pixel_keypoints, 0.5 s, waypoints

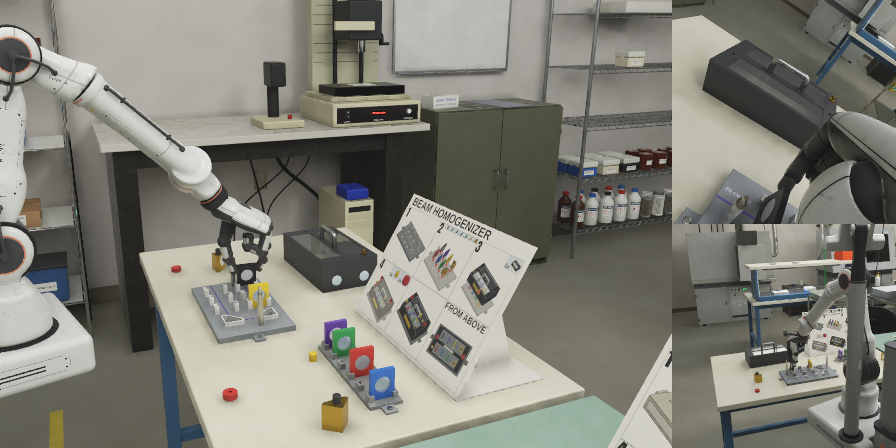R -215 100 1577, -4 93 36, 92 -10 38, 24, tips 22 34 176, 21 95 178, 10 64 89, -14 60 79, -31 60 72. Camera 625, 0 -96 -29

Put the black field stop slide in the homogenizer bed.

R409496512405568508416565504t502525493i504477493m500500500r500500500l501499501
